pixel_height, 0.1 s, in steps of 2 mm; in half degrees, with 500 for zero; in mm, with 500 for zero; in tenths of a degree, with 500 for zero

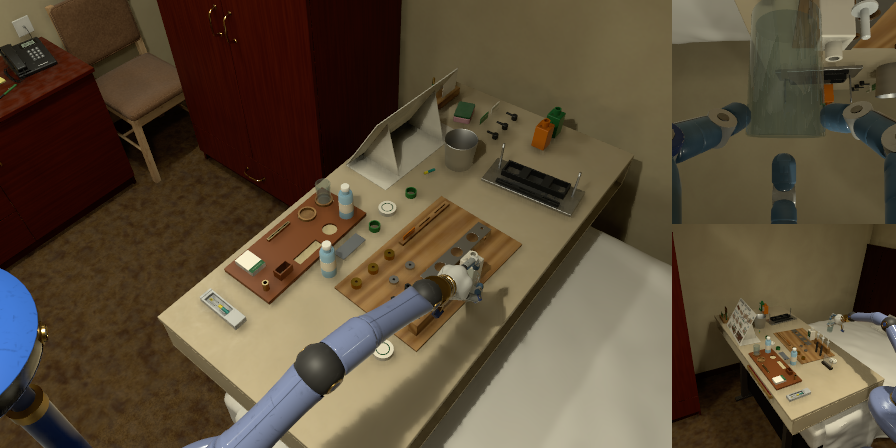R 287 1233 921, 57 54 62, -44 -43 78, 45, tips 0 -34 147, 30 19 147, -18 11 143. Base. Camera 2332, -4 74 67, 100 5 0

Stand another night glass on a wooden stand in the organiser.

R462266558500505500487t500508498i494489497m498501501
